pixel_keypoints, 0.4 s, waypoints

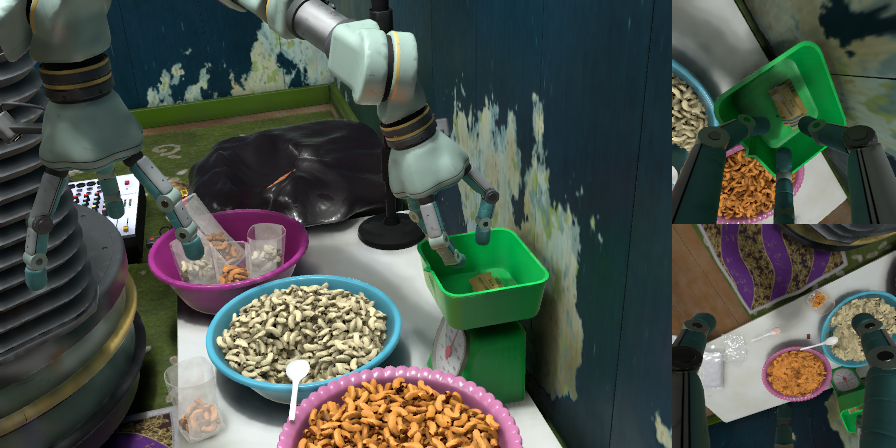R -213 17 770, 8 89 46, 71 -37 60, 142, tips 0 -82 147, 71 41 147, -71 41 147. L 150 25 959, 42 82 38, 90 -45 -2, 34, tips 0 25 146, 21 -13 147, -22 -12 146. Camera 777, -8 -89 -46

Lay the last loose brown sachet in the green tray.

R253350501203575501349479500 L548324463618437467556483466t500513500i512494500m488494500
